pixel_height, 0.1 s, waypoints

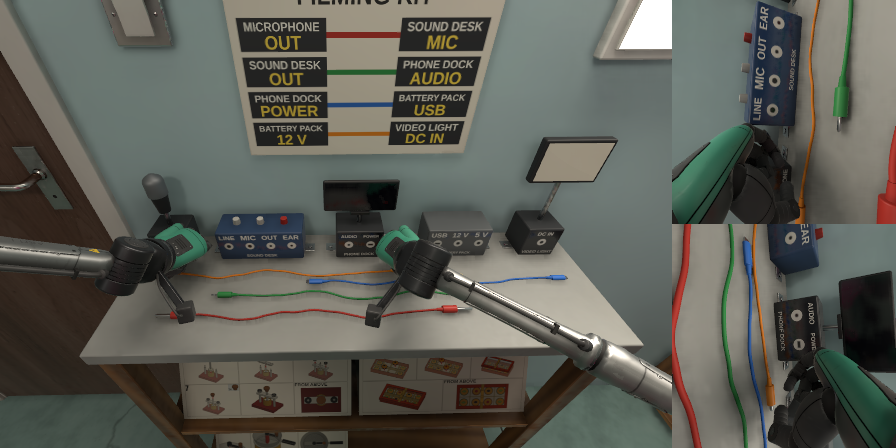R 141 474 451, 48 79 39, -58 -5 81, 9, tips 18 30 107, 18 64 108, 6 44 75, -10 40 66, -21 39 60. L -310 473 456, -48 79 39, -57 5 -82, 9, tips 17 -29 107, 18 -64 108, 6 -43 75, -10 -40 66, -21 -39 59. Base. Head 0 34. Camera 498, 0 63 78, 100 0 0

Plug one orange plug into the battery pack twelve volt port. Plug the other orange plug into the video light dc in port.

R404265025500500500501t500500500i500500500m501500500r500501500l500500500 L184263025500501500499t500500500i500500500m500500499r501501500l500500500 B500500500 E500499
